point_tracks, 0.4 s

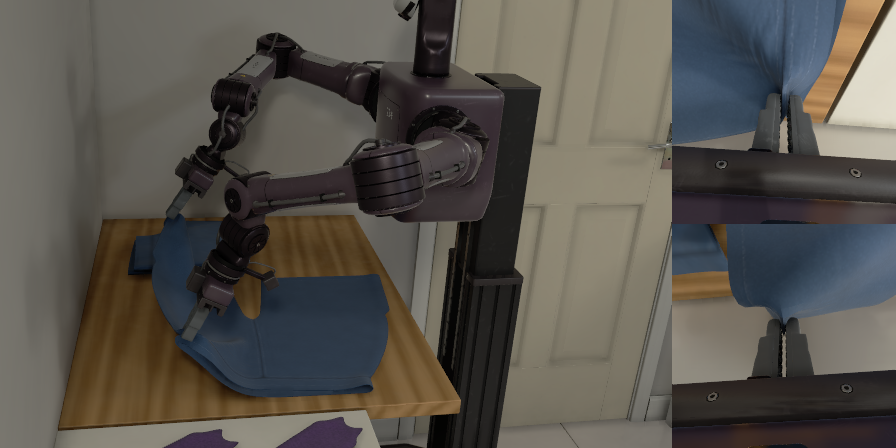R -349 -26 1681, -59 78 20, 19 37 -91, 3. L -257 188 1377, -49 84 24, 19 37 -91, 6. Base. Camera 813, 6 -93 -37
0: (203.0, 166.1, 1.657)
1: (171.5, 208.8, 1.691)
2: (171.5, 212.7, 1.670)
10: (219.7, 273.9, 1.348)
11: (188.5, 333.8, 1.366)
12: (188.2, 326.4, 1.389)
base: (0.000, 0.000, 0.000)

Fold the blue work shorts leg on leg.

0: (207.0, 163.8, 1.658)
1: (175.2, 206.5, 1.691)
2: (175.2, 210.2, 1.670)
10: (221.9, 273.1, 1.349)
11: (189.9, 332.8, 1.365)
12: (189.6, 325.3, 1.389)
